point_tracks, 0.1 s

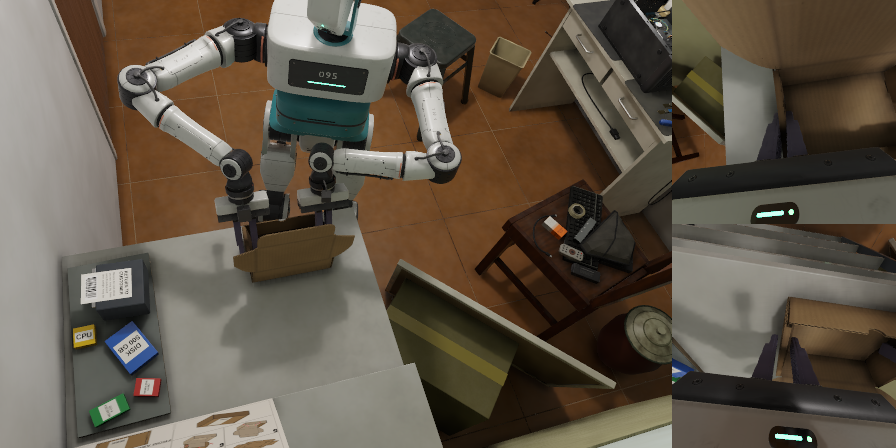R -232 73 1383, 2 83 56, 96 -17 22, 23. L -33 49 1446, 1 84 55, -96 16 -23, 9. Base. Camera 2144, 12 -48 -87
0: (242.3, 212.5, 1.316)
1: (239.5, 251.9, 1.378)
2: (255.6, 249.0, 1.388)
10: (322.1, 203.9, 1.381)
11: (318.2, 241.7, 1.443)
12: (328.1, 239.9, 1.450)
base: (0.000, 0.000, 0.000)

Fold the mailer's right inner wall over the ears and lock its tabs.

0: (241.4, 212.2, 1.312)
1: (242.8, 251.0, 1.376)
2: (250.4, 249.7, 1.381)
10: (322.2, 204.2, 1.381)
11: (319.8, 241.6, 1.445)
12: (326.7, 240.4, 1.450)
